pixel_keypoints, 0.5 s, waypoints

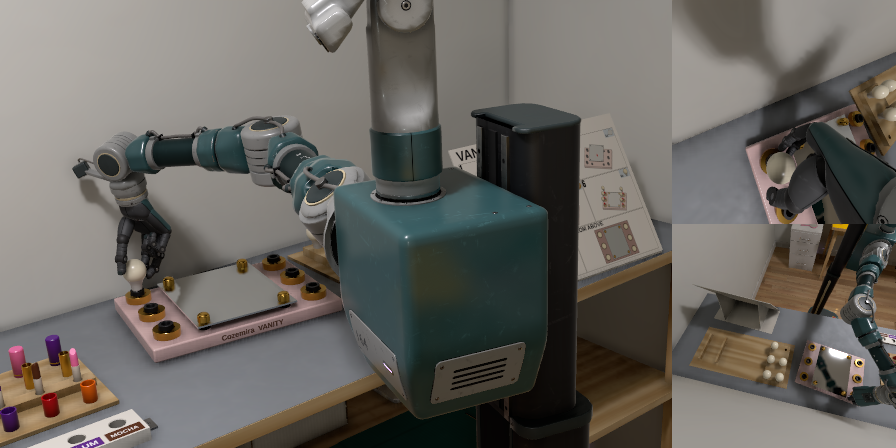R -376 84 1644, -13 99 -7, 44 12 89, 53, tips 15 12 124, 24 80 126, 6 81 125, -10 42 59, -22 41 53. Base. Camera 677, -7 -94 -32

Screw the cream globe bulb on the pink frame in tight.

R277475498305560500291571500t500498500i500503500m500503500r500499507l501498506 B500500500
